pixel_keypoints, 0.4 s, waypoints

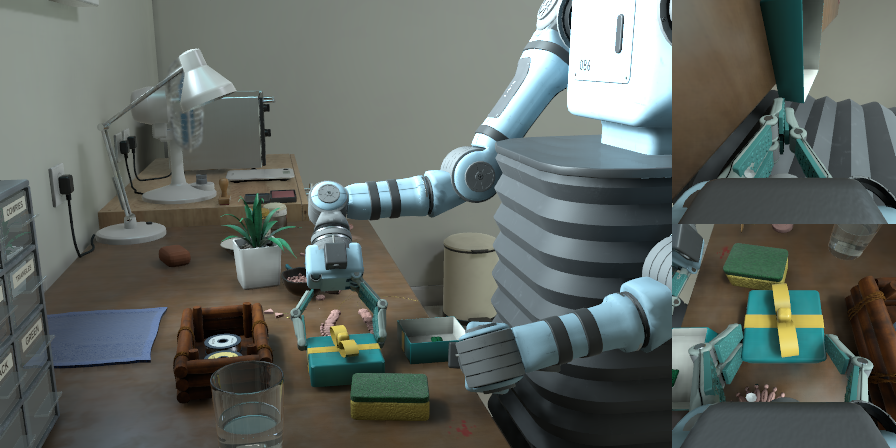R 8 166 982, 9 85 -52, -99 5 -9, 99. L 209 186 966, 19 18 97, 6 -98 17, 0. Camera 430, -2 -97 -24

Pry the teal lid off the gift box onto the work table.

R497565501549673503458681502 L649697500
